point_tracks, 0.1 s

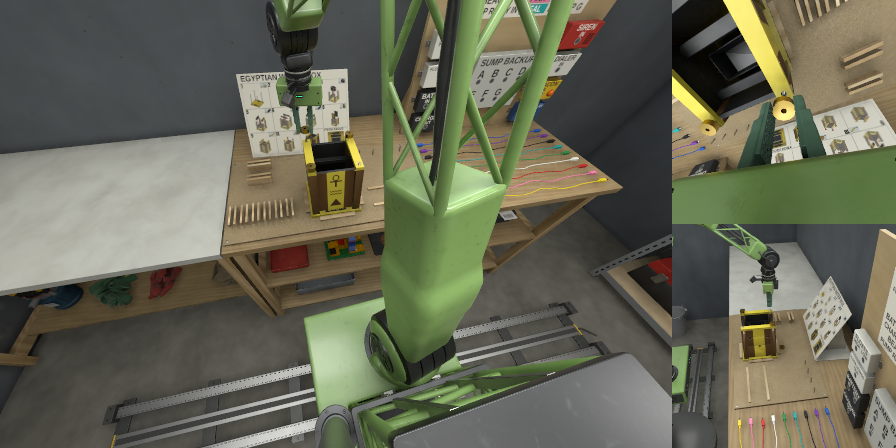R -92 -275 670, 0 59 81, -100 1 0, 25. Camera 599, 0 -59 -81
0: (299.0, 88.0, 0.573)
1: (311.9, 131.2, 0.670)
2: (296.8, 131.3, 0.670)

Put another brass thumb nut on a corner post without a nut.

0: (300.0, 90.4, 0.579)
1: (310.5, 133.0, 0.676)
2: (299.2, 132.9, 0.675)
